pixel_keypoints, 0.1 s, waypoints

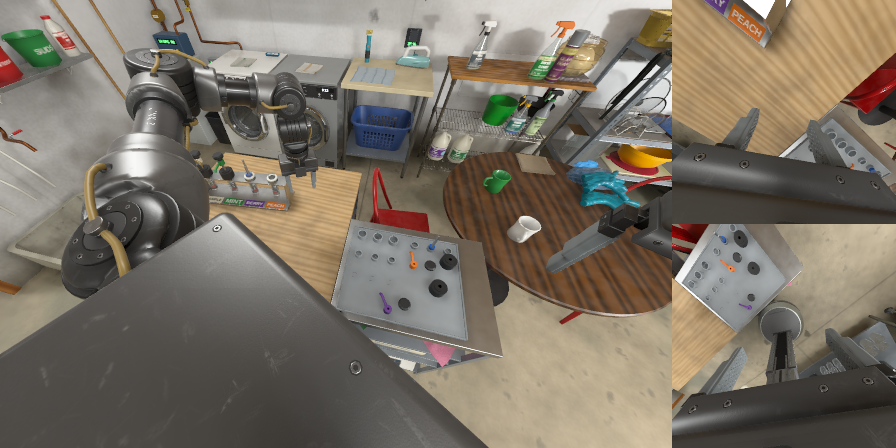R 303 75 234, 0 60 80, 75 53 -40, 110. L -113 -128 752, 0 60 80, 97 -21 16, 67. Base. Head 42 53. Camera 1591, 0 -60 -80

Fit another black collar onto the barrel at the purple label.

R913506499717551499867675500 L490421469503459477478470468 B500500500 E498500
